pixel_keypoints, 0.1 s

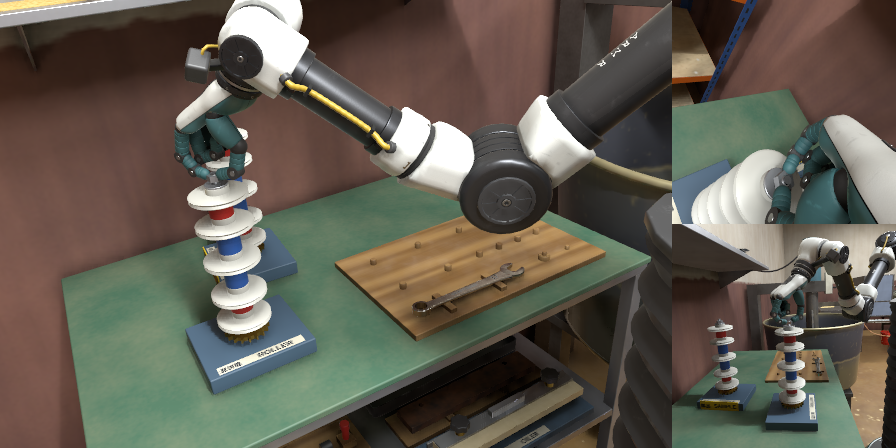R -156 -55 732, 10 89 45, -88 -13 45, 4, tips 18 33 105, 18 62 107, 6 43 66, -10 41 59, -21 41 53. Base. Camera 544, -10 -88 -46

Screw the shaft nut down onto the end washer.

R362302498385440496380435502t500504499i501492497m501500498r500501498l500501498 B500500500
